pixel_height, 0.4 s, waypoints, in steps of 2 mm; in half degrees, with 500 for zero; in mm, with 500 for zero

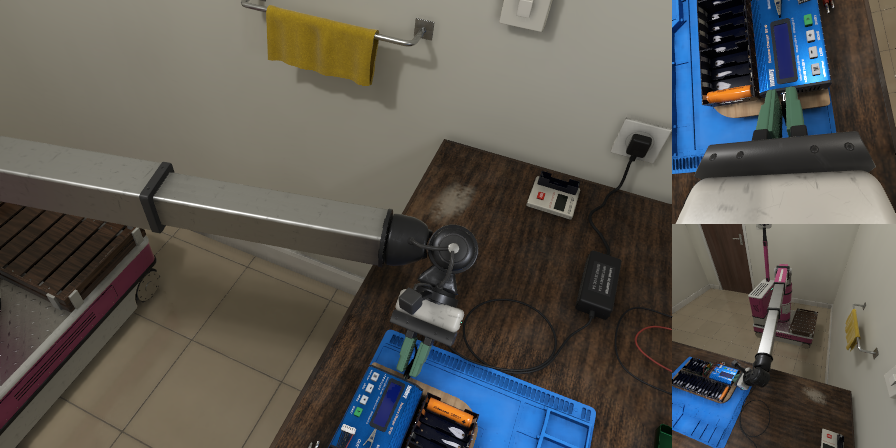R 109 754 409, -35 61 -71, -89 1 45, 9. Camera 1568, 0 73 68, 100 0 0

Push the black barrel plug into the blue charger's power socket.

R409366406500500500491
